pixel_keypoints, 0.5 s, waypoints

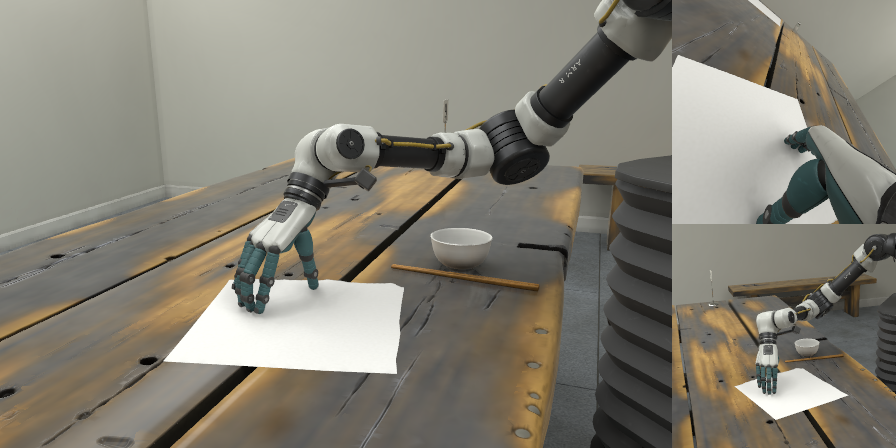R -75 103 911, 1 97 25, -65 20 -73, 96, tips 16 -13 123, 21 106 124, 4 106 125, -13 107 122, -28 104 102. Camera 354, -2 -96 -27

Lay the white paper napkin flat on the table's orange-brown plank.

R400479538434578531372605545t498501500m499501501
